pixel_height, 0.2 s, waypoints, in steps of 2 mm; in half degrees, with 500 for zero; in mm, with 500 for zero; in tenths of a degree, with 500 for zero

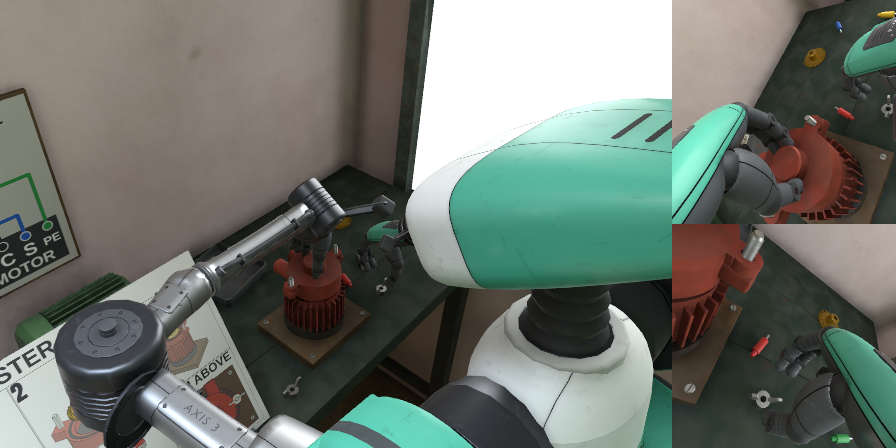R 100 751 820, 0 100 0, -65 0 76, 44, tips 14 17 124, 23 76 125, 6 77 125, -10 40 66, -22 39 60. L -26 646 727, 0 100 1, 21 1 -98, 32, tips 15 -25 124, 24 -72 125, 6 -71 125, -10 -40 64, -21 -39 58. Base. Camera 1584, 1 61 79, 100 -2 0

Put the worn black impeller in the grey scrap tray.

R380271416500500500501t500500500i500500500m500500500r500500500l500500500 L313258473500500500485t503469488i498520494m500517494r500500497l501500497 B500500500
